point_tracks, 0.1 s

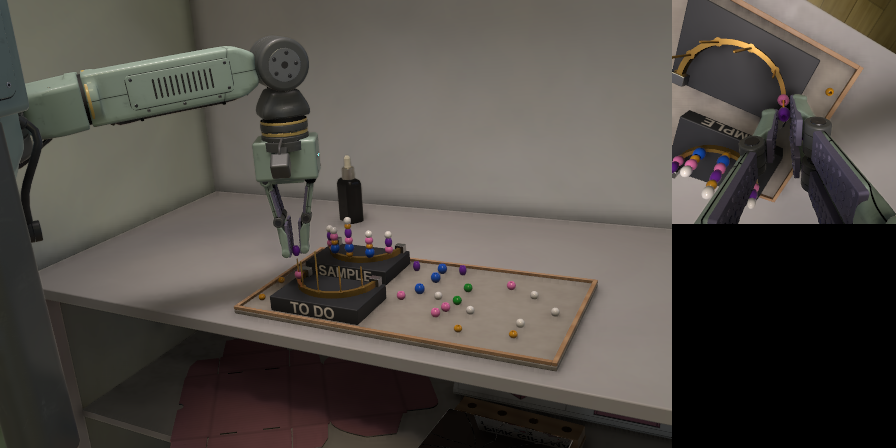R -57 23 1018, 8 95 31, -100 6 7, 10. Base. Camera 431, -8 -95 -32
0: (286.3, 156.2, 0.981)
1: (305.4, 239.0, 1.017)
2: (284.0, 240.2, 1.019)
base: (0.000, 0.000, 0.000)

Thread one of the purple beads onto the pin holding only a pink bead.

0: (286.6, 157.6, 0.981)
1: (304.6, 240.4, 1.018)
2: (285.1, 241.4, 1.020)
